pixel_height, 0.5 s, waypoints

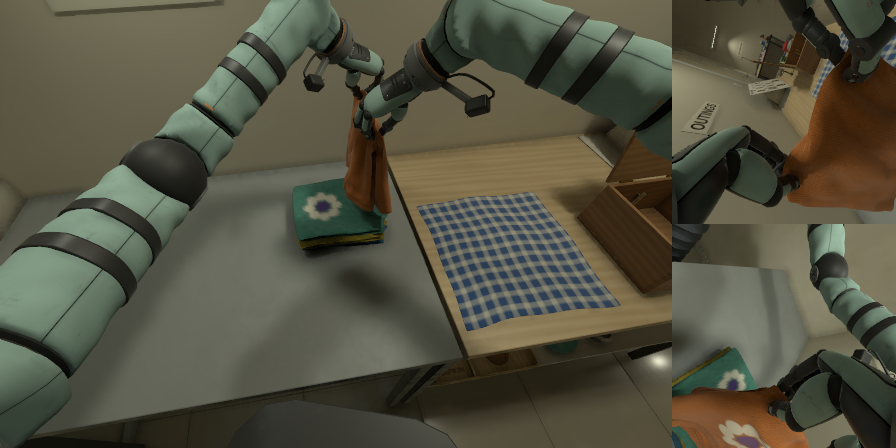R 66 295 430, 0 92 39, -98 7 -16, 3, tips 13 33 103, 17 48 105, 4 49 105. L 48 296 555, -1 92 40, -99 6 -16, 1, tips 13 -34 103, 17 -48 105, 4 -48 105. Base. Head 8 46. Camera 596, -1 78 62, 100 1 0

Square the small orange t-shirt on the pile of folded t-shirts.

R378130303500500500497t505533481i499475487m500487494 L363093301500500500499t505470482i499523488m500512494 B500500500 E500500
